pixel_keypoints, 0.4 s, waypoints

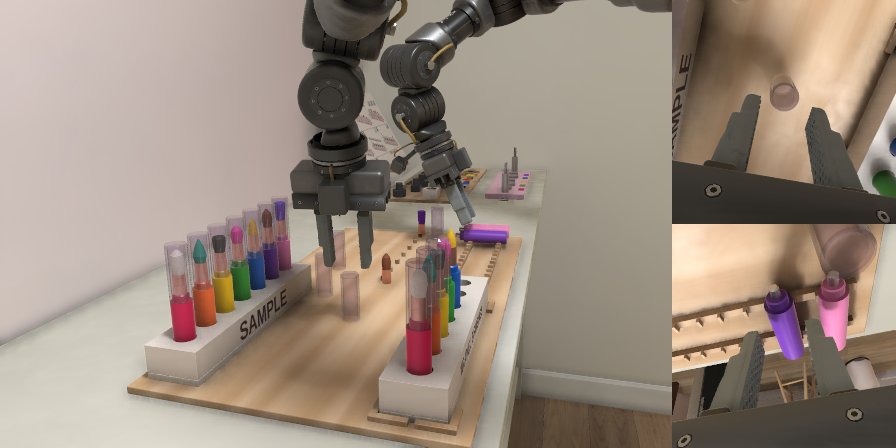R 235 -17 1076, 43 90 7, 35 -23 91, 33. L 14 40 749, 9 90 43, 96 3 -26, 36. Base. Camera 315, -4 -97 -24

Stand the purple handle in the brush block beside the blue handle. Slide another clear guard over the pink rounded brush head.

R601423507 L504453524 B500500500
